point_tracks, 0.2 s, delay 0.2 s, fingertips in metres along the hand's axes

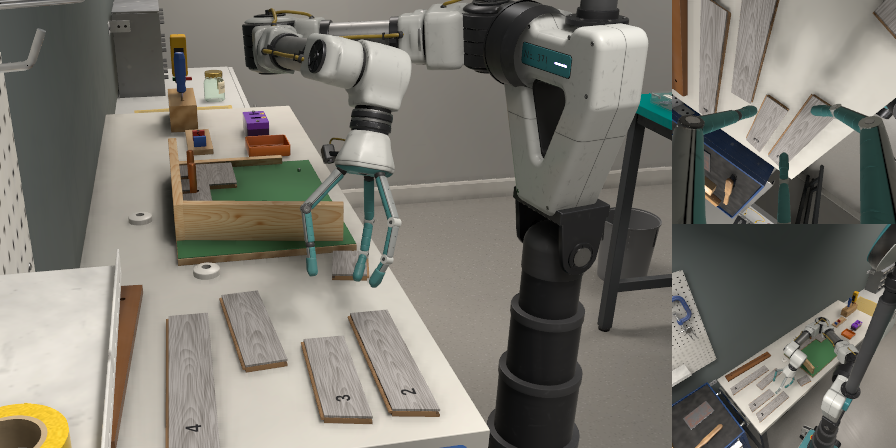R 18 70 1141, -15 99 -1, 96 15 23, 89, tips 0 -51 200, 44 26 200, -44 25 200. Base. Camera 614, 1 -92 -40
0: (360.1, 189.2, 1.142)
1: (310.5, 267.3, 1.128)
2: (383.8, 277.4, 1.154)
3 thumb: (0.000, -0.051, 0.200)
4 index: (0.044, 0.026, 0.200)
5 middle: (-0.044, 0.025, 0.200)
base: (0.000, 0.000, 0.000)

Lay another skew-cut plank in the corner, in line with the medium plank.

0: (411.3, 244.4, 1.056)
1: (356.0, 323.6, 1.081)
2: (431.7, 327.7, 1.108)
